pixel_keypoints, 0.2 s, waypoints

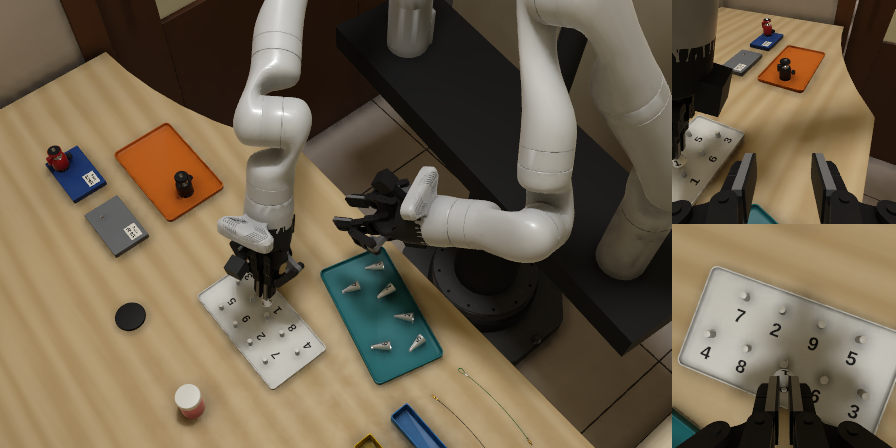R -114 97 1279, -9 77 64, -86 -38 34, 6. L 28 -18 1250, -79 -9 61, 45 -77 46, 38. Camera 2029, -2 -52 -85

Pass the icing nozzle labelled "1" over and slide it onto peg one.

R437521505435606507425598505 L581491500
